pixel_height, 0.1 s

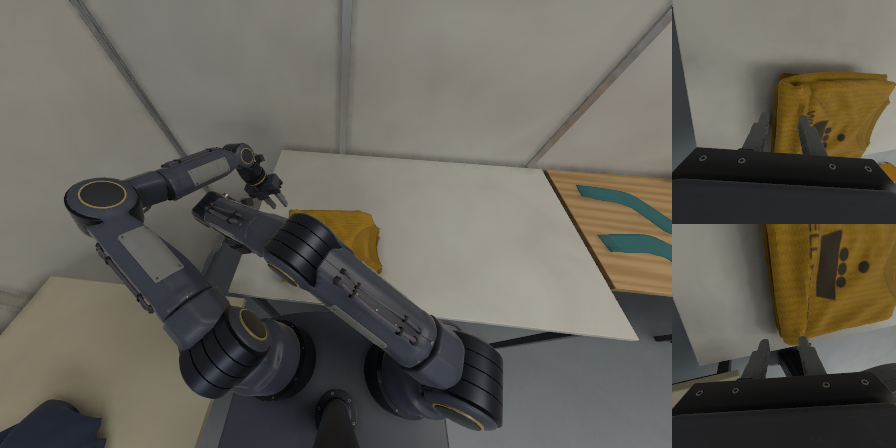R -216 634 318, 33 94 -3, 94 -33 -6, 38. L -205 634 511, 33 94 -2, 94 -33 -5, 38. Base. Head 6 56. Camera 795, 0 83 56, 100 0 0

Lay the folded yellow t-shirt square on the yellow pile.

R265250170500500503500 L277202170500501503500 B500500500
